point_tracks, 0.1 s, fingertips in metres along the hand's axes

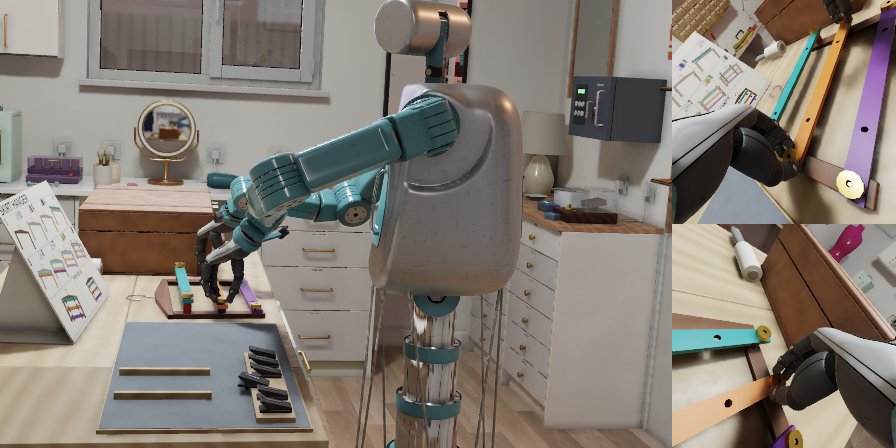R -319 107 2339, -5 99 14, -74 -14 66, 16, tips 14 31 124, 24 61 125, 6 63 125. L -248 158 2031, -6 99 14, 92 11 -37, 16, tips 16 -31 124, 23 -63 125, 6 -61 125. Base. Camera 530, 5 -99 -15
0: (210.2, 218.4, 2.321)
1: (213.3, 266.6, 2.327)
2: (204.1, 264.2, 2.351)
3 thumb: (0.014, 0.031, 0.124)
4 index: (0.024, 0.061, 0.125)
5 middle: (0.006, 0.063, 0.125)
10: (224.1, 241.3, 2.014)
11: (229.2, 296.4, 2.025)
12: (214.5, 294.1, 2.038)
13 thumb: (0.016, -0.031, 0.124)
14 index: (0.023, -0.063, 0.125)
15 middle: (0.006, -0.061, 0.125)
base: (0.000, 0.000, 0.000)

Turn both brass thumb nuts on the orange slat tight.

0: (209.9, 218.5, 2.319)
1: (209.6, 266.3, 2.328)
2: (207.4, 264.6, 2.347)
3 thumb: (0.017, 0.047, 0.119)
4 index: (0.022, 0.052, 0.123)
5 middle: (0.006, 0.055, 0.122)
10: (224.7, 242.1, 2.014)
11: (225.5, 297.0, 2.024)
12: (219.7, 295.1, 2.039)
13 thumb: (0.016, -0.046, 0.119)
14 index: (0.022, -0.055, 0.122)
15 middle: (0.006, -0.053, 0.122)
